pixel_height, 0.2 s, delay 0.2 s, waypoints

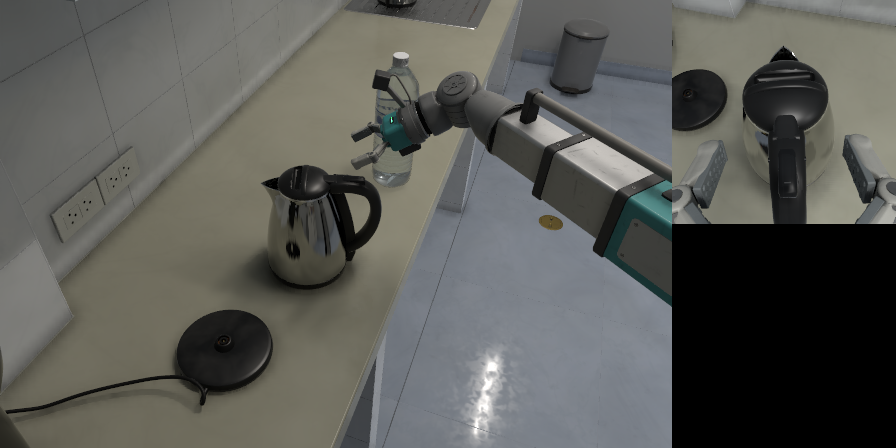R 30 534 799, -87 50 1, 2 1 100, 70. Camera 797, 0 66 75, 100 0 0

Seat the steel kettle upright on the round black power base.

R351160243500499498500
